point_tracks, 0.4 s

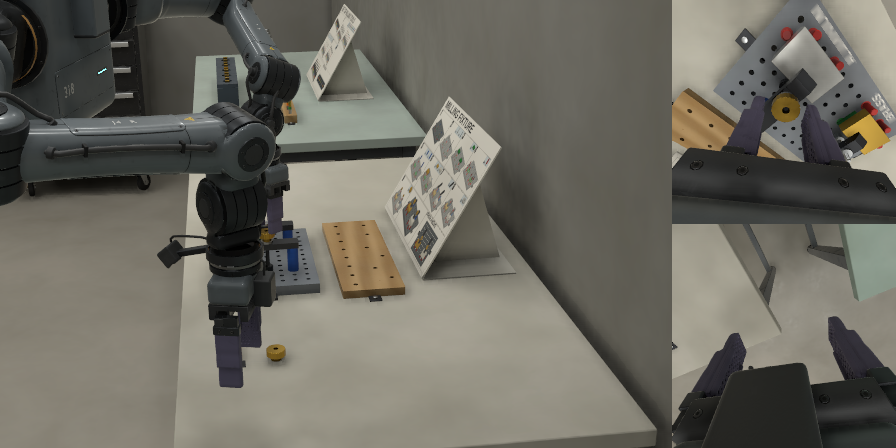R -120 168 1238, 2 93 35, -14 35 -92, 94. L -135 -1 1902, 2 94 35, -68 -24 69, 42. Base. Camera 793, -2 -93 -35
0: (234.8, 268.6, 1.195)
1: (250.0, 335.1, 1.290)
2: (229.2, 378.4, 1.185)
10: (262.5, 163.3, 1.860)
11: (255.6, 218.6, 1.923)
12: (275.7, 226.4, 1.880)
base: (0.000, 0.000, 0.000)

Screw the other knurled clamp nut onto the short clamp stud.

0: (234.6, 268.4, 1.195)
1: (249.8, 334.8, 1.291)
2: (229.0, 378.0, 1.185)
10: (263.7, 174.2, 1.791)
11: (249.2, 234.0, 1.842)
12: (284.9, 236.5, 1.825)
